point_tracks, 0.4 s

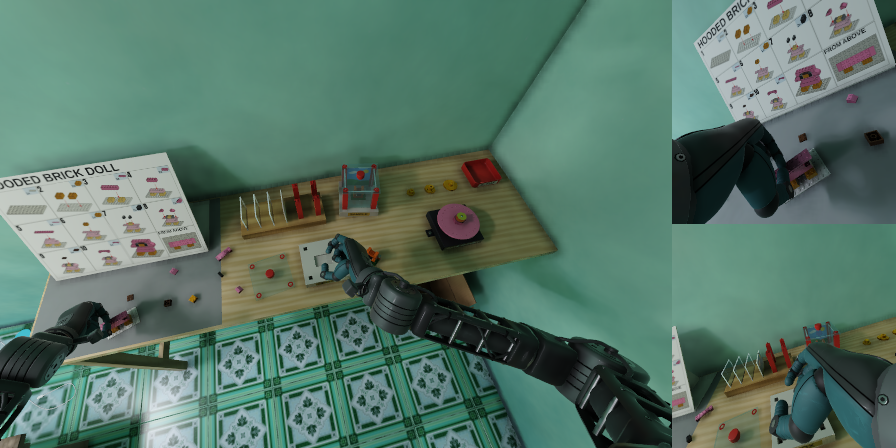R -28 83 638, -73 20 66, 21 -85 49, 13, tips 18 27 106, 18 67 108, 7 43 74, -10 40 66. L -573 254 688, 1 50 87, 55 72 -42, 0, tips 18 -38 104, 19 -53 106, 7 -45 63, -10 -43 56. Base. Head -13 60. Camera 1515, 0 -50 -87
0: (364.0, 251.7, 0.559)
1: (321.6, 265.0, 0.630)
2: (324.9, 252.2, 0.646)
3: (0.018, 0.027, 0.106)
4: (0.018, 0.067, 0.108)
5: (0.007, 0.043, 0.074)
6: (-0.010, 0.040, 0.066)
10: (67.4, 313.1, 0.584)
11: (108.9, 326.8, 0.684)
12: (107.4, 319.8, 0.692)
13: (0.018, -0.038, 0.104)
14: (0.019, -0.053, 0.106)
15: (0.007, -0.045, 0.063)
16: (-0.010, -0.043, 0.056)
base: (0.000, 0.000, 0.000)
head: (-0.227, 1.048)

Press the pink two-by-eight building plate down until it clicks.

0: (364.0, 251.7, 0.559)
1: (321.6, 264.9, 0.630)
2: (324.8, 252.2, 0.646)
10: (62.7, 311.5, 0.575)
11: (106.1, 328.1, 0.672)
12: (103.5, 316.2, 0.686)
13: (0.017, -0.026, 0.107)
14: (0.017, -0.068, 0.107)
15: (0.007, -0.043, 0.074)
16: (-0.010, -0.040, 0.065)
